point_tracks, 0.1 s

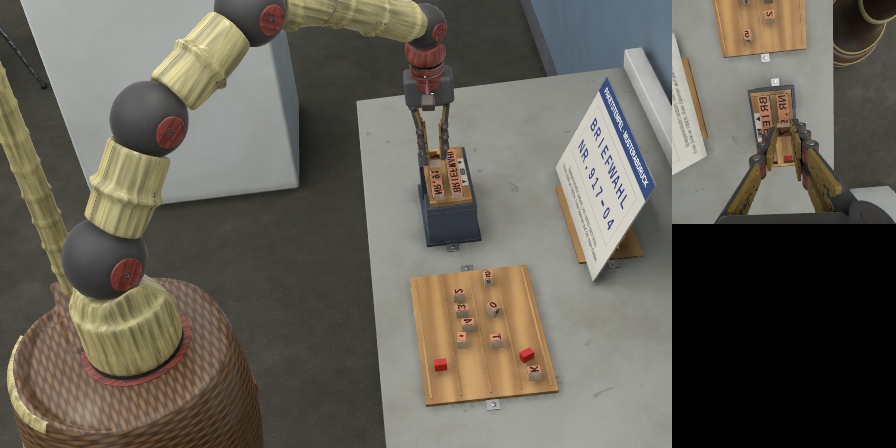R 194 -146 2009, 13 76 63, -99 8 10, 21. Camera 1385, -13 -75 -64
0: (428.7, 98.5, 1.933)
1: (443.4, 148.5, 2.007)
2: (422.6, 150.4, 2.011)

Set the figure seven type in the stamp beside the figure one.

0: (426.9, 96.2, 1.961)
1: (439.9, 145.1, 2.037)
2: (423.2, 147.2, 2.039)
